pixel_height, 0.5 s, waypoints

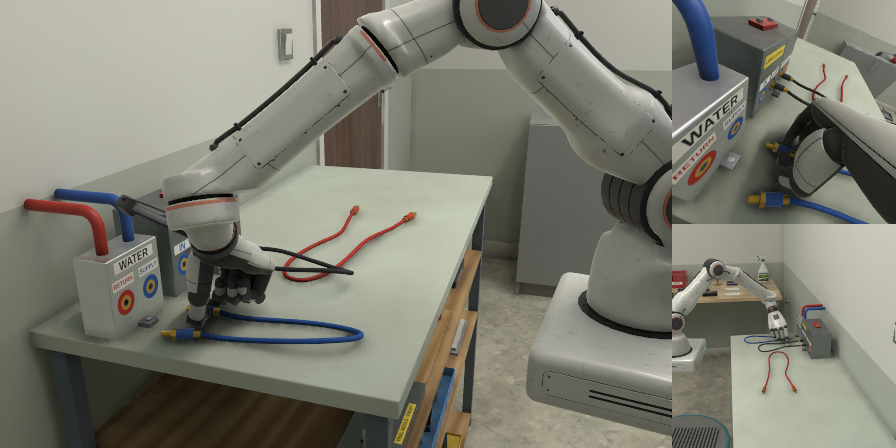R -211 444 855, -26 96 9, 32 0 95, 0, tips 24 52 153, 26 80 156, 9 62 96, -14 57 87, -30 57 78. Base. Camera 442, -1 32 95, 100 2 0

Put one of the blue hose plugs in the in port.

R209302021501501499500t504528485i506473483m500501493r499501495l499501495 B500500500
